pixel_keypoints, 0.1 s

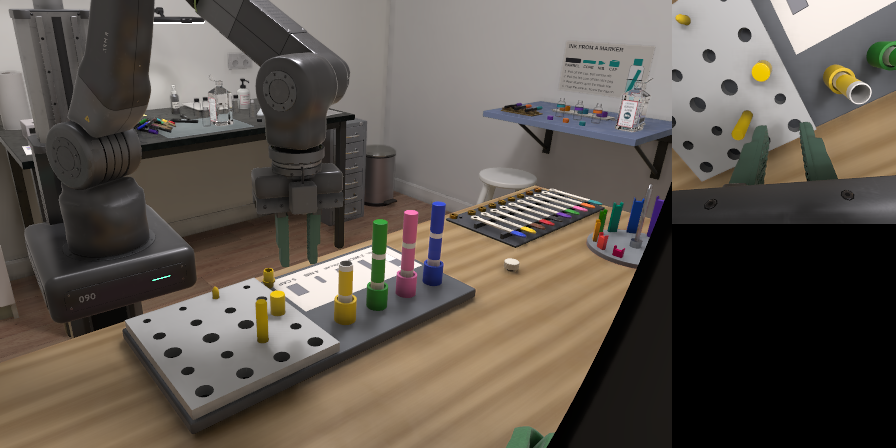R -51 42 716, -1 92 39, 96 -9 25, 27. Camera 464, 1 -92 -39

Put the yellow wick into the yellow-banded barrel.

R435438477422571474455561484
